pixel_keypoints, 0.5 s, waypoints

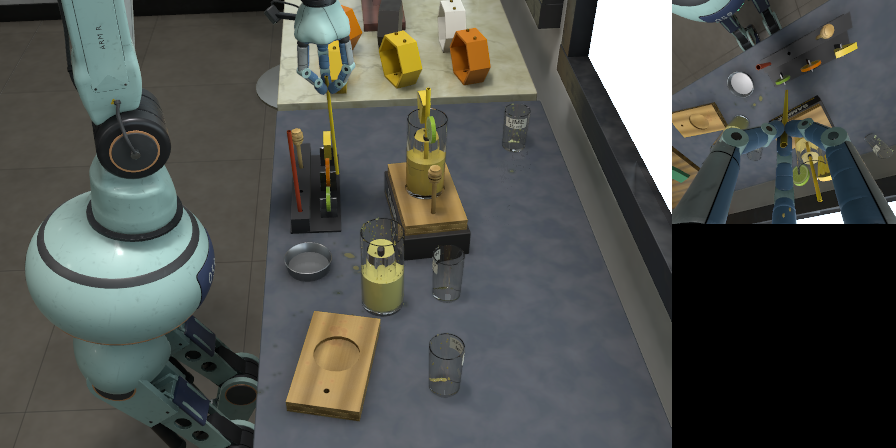R -16 -235 1413, 7 79 61, 82 -39 42, 3, tips 0 -8 146, 9 5 145, -8 6 146. Base. Camera 997, -4 -77 -63

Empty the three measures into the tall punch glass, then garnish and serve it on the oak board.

R525201426522309433533306429t500504498i497498498m505496497 B500500500
